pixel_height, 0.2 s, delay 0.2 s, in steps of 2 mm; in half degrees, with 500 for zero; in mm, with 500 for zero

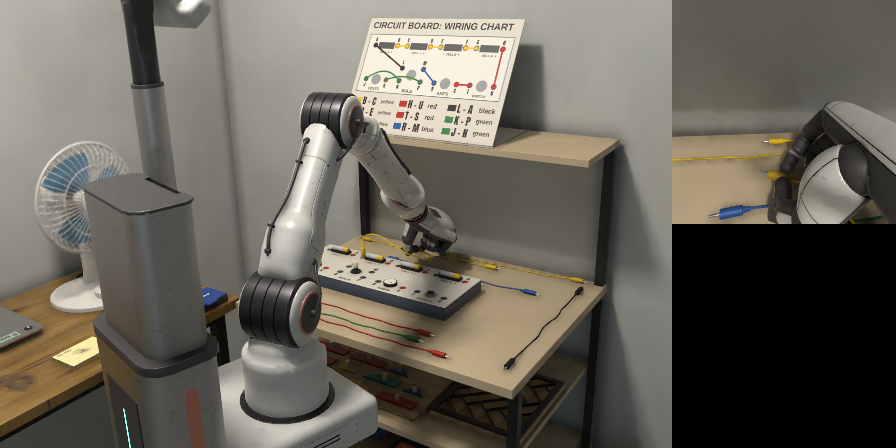R 187 739 1805, -21 90 39, 89 1 46, 0, tips 24 52 154, 26 79 156, 9 62 93, -14 59 83, -30 58 75. Camera 1519, -2 34 94, 100 5 0

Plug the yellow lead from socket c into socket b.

R404245399485475475500t501504499i500497499m500501499r500501499l501500500
